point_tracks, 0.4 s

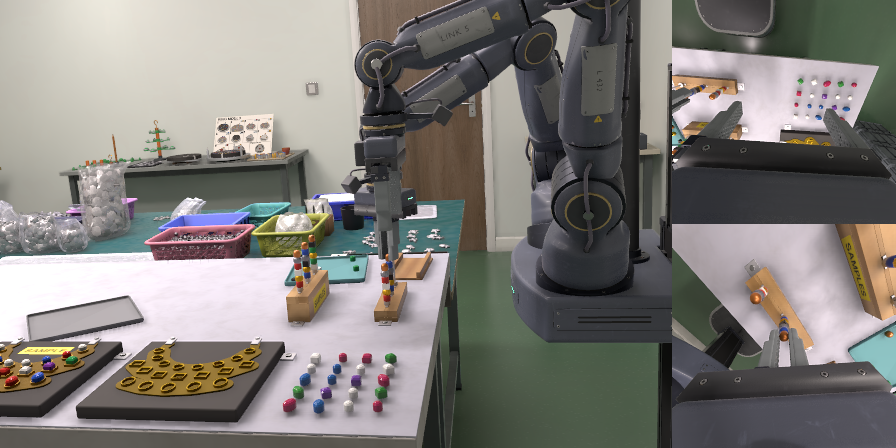R 98 54 1335, 8 98 21, -77 -7 63, 12. L 82 -15 1090, 8 97 21, -20 22 -95, 110. Base. Camera 1297, -8 -97 -21
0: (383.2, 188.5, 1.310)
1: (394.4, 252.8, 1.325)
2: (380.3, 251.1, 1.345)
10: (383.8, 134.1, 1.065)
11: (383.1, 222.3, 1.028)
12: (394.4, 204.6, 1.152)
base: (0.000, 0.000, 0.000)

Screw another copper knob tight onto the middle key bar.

0: (383.1, 189.6, 1.311)
1: (398.1, 254.0, 1.322)
2: (376.8, 251.8, 1.350)
10: (383.9, 134.0, 1.065)
11: (383.1, 222.2, 1.028)
12: (394.4, 204.6, 1.152)
